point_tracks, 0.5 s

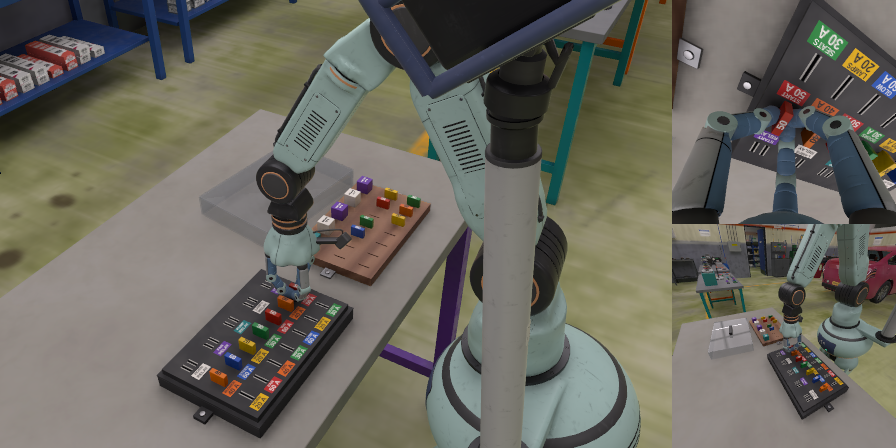R -74 121 1225, 2 80 60, -51 53 -68, 2, tips 0 -12 144, 6 6 144, -3 6 145. Base. Camera 904, 0 -79 -62
0: (290.0, 237.7, 1.153)
1: (297.3, 286.1, 1.233)
2: (290.7, 293.3, 1.218)
3: (0.000, -0.012, 0.144)
4: (0.006, 0.006, 0.144)
5: (-0.003, 0.006, 0.145)
base: (0.000, 0.000, 0.000)

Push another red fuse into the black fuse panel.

0: (289.3, 233.9, 1.147)
1: (298.5, 281.2, 1.230)
2: (288.6, 291.9, 1.208)
3: (0.000, -0.018, 0.144)
4: (0.010, 0.009, 0.144)
5: (-0.008, 0.009, 0.145)
